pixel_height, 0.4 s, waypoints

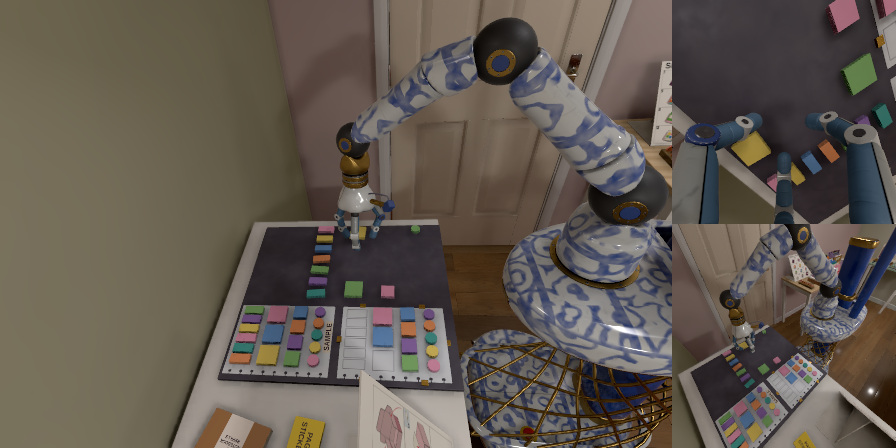R -15 665 668, -3 98 -19, -93 -10 -35, 56, tips 0 -37 146, 31 18 146, -31 18 147. Base. Camera 715, -7 68 73, 99 11 0

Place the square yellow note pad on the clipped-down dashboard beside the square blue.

R355228042500501500499t500500500i500500500m500500500 B500500500
